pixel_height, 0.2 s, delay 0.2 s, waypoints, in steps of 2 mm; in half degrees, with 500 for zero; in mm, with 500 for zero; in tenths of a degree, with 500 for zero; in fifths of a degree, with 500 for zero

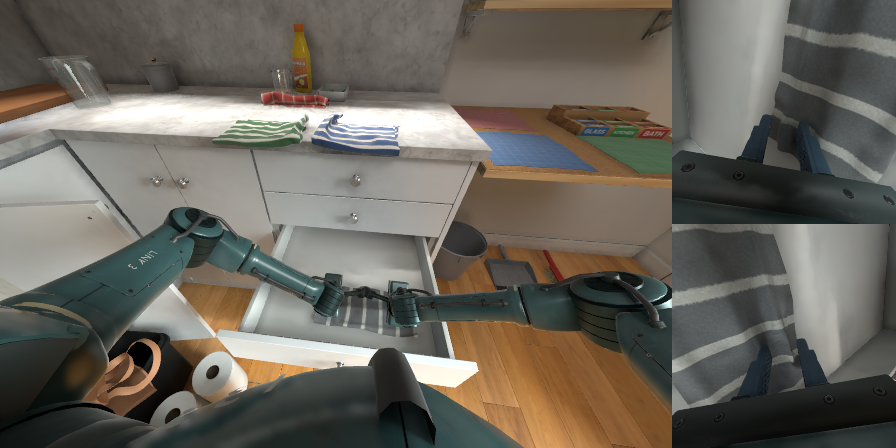R 171 634 358, 8 82 57, 11 -58 81, 32. L -4 635 383, 7 82 58, -12 58 -81, 32. Base. Head 12 42. Camera 1143, 0 67 74, 100 0 0

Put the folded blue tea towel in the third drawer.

R391297255500500500500 L333290255500500500501 B500500500 E501500
